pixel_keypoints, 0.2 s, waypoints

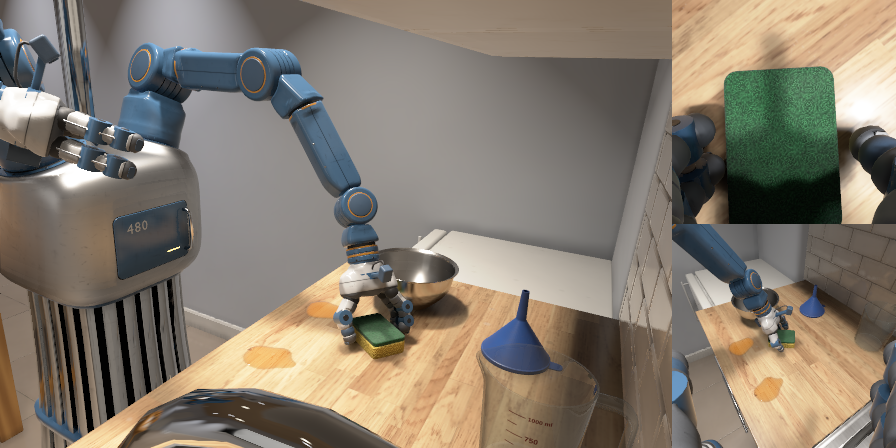R -261 -97 554, 83 21 52, 45 31 -84, 115, tips 0 -72 116, 15 70 117, -15 70 117. L 70 184 839, 16 98 -12, -90 9 -42, 81, tips 0 52 116, 15 -51 118, -15 -51 118. Camera 1366, 4 -95 -30

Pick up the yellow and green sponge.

R161328501 L527553501521656509553645492t500482500i500518500m500518500
